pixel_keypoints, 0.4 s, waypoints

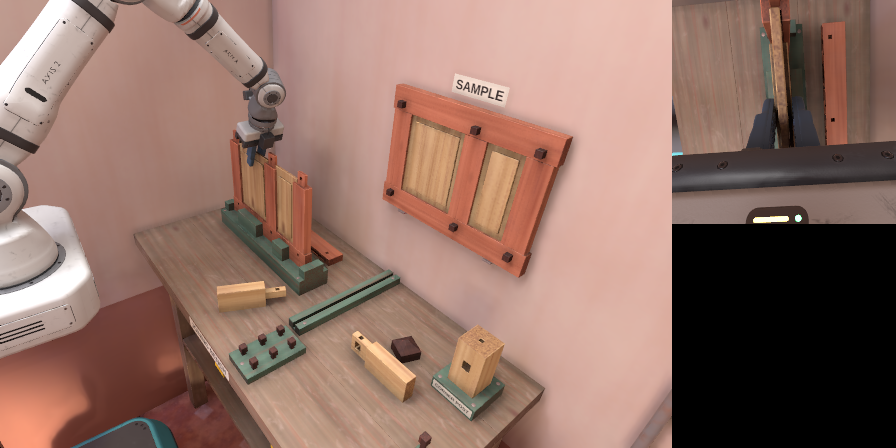R -216 -171 1151, -27 63 73, 78 -30 55, 16. Base. Camera 1503, 5 -85 -52

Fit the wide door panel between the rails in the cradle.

R425351502411407498426401505 B500500500
